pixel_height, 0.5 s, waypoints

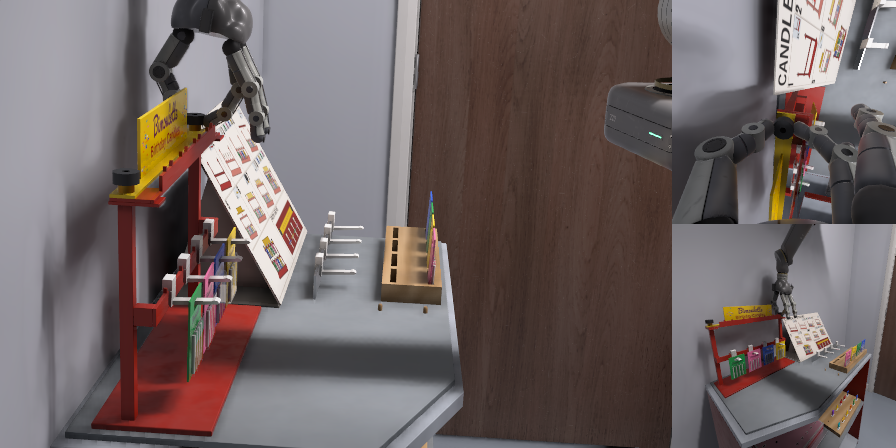R -191 250 1483, -17 99 1, 99 17 -4, 23, tips 0 -25 175, 30 96 176, 0 21 177, -30 95 176. Base. Camera 564, 1 27 96, 100 -4 0

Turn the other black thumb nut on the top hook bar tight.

R195110314500501501508t500495500i500500500m500505500r500500500 B500500500
